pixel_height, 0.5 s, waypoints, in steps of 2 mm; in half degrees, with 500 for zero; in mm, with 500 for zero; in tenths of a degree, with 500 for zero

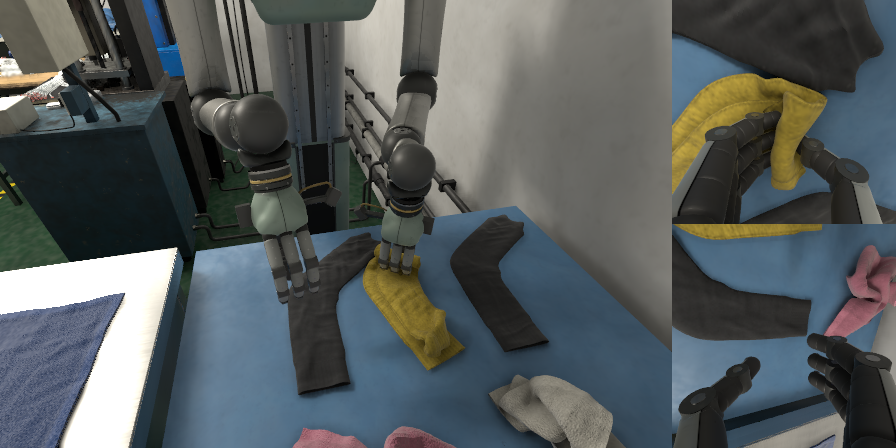R -75 397 365, 14 93 -35, 33 -37 -87, 50, tips 0 -35 145, 23 32 146, 0 33 147, -23 33 146. L 122 513 520, 1 100 7, 38 -7 92, 10, tips 0 16 145, 23 -11 146, 0 -12 147, -23 -10 146. Base. Camera 1378, -1 62 78, 100 2 0

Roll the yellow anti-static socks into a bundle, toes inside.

R292278491500500500501t500499500i500501500m500500500r500500500 L398259431480500503541t500521500i500476500m500477500r500476501 B500500500
